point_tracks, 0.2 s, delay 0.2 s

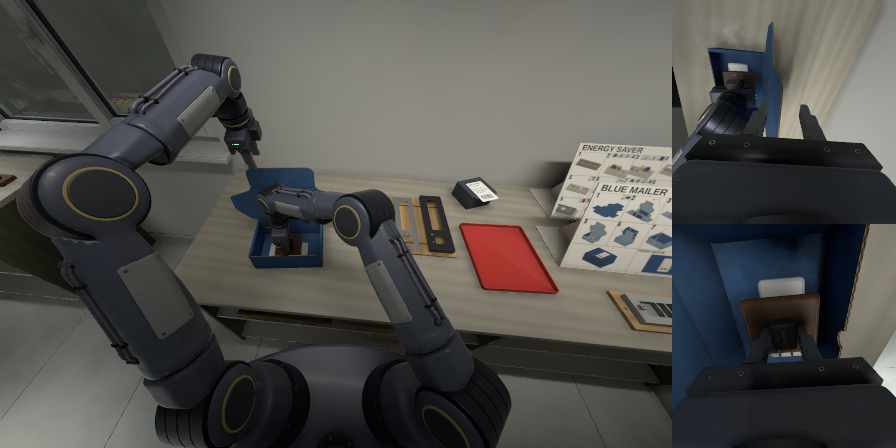R -174 70 796, 0 64 77, 3 77 -64, 39. L -232 -185 632, -1 45 89, -3 -89 45, 44. Base. Head 0 50. Camera 1514, 0 -64 -77
0: (279.7, 220.8, 0.704)
1: (286.8, 236.0, 0.814)
2: (285.0, 249.7, 0.777)
10: (236.3, 121.4, 0.525)
11: (254.2, 149.1, 0.647)
12: (251.2, 166.6, 0.618)
base: (0.000, 0.000, 0.000)
head: (0.000, 0.874)

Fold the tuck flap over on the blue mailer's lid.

0: (280.0, 218.8, 0.696)
1: (287.1, 233.6, 0.809)
2: (285.1, 249.0, 0.767)
10: (236.3, 121.4, 0.525)
11: (254.2, 149.1, 0.647)
12: (251.2, 166.5, 0.618)
head: (0.001, 0.874)
